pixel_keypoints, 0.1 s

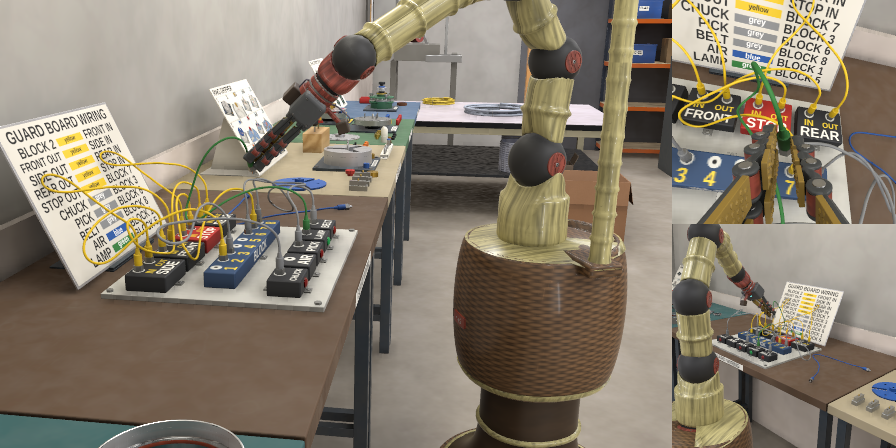R -156 -136 1462, -68 63 37, 4 -48 88, 13. Base. Camera 1322, 1 -96 -27

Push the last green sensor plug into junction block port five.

R460359492416419491418414484 B500500500
